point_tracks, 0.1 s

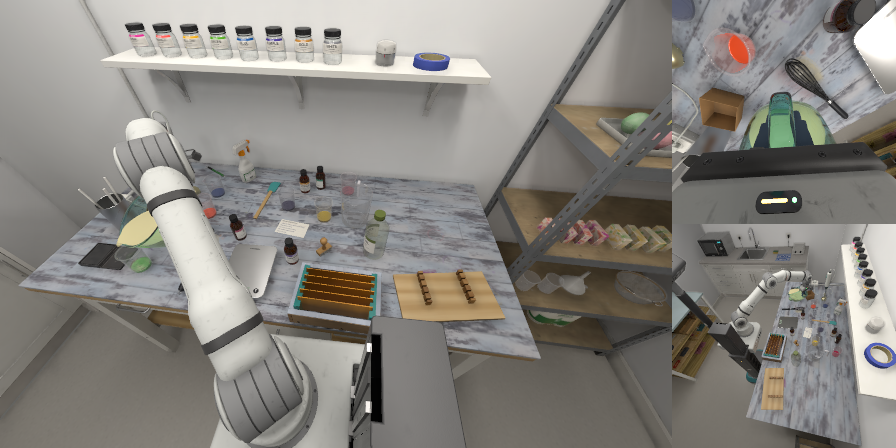R -537 -84 850, -13 75 65, 69 54 -48, 23. Base. Head -84 47. Camera 757, 0 -68 -73
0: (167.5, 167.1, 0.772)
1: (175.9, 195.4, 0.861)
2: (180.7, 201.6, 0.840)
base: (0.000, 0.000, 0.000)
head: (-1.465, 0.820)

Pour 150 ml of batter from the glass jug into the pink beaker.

0: (168.1, 165.0, 0.769)
1: (175.9, 195.7, 0.848)
2: (178.1, 198.6, 0.839)
